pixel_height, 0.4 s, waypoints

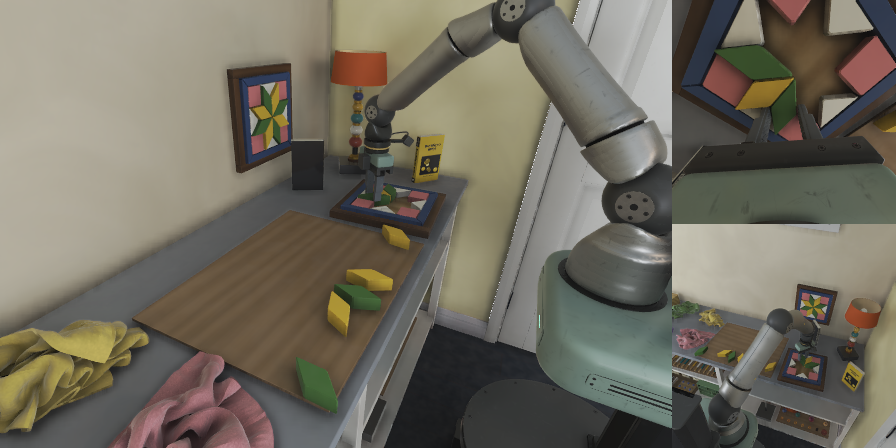R 116 403 966, 0 100 0, 36 0 -93, 39. Base. Camera 446, 1 46 89, 100 -3 0

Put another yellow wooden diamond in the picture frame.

R372188077500501500500 B500500500
